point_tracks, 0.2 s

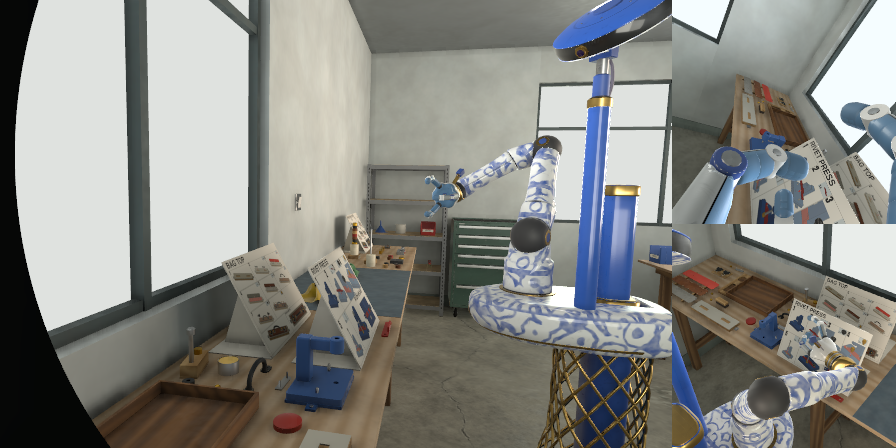R 321 -82 1356, -49 14 -86, -87 -6 48, 70, tips 0 12 129, 51 29 147, -51 29 147. Base. Camera 485, 2 -100 -9
0: (446.0, 194.0, 1.460)
1: (450.3, 197.5, 1.334)
2: (422.3, 196.6, 1.378)
3: (0.000, 0.012, 0.129)
4: (0.051, 0.029, 0.147)
5: (-0.051, 0.029, 0.147)
base: (0.000, 0.000, 0.000)

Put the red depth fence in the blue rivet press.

0: (446.2, 194.0, 1.459)
1: (450.5, 197.5, 1.334)
2: (422.5, 196.5, 1.377)
3: (0.000, 0.011, 0.130)
base: (0.015, 0.057, 0.001)
